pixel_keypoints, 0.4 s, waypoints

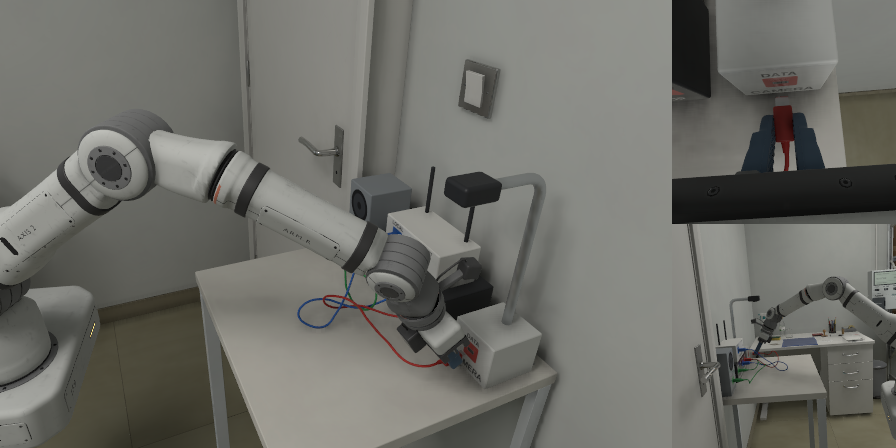R 176 204 787, 43 66 62, 44 45 -78, 16. Camera 605, 4 -87 -48

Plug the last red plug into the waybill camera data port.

R597624511617681502625693518
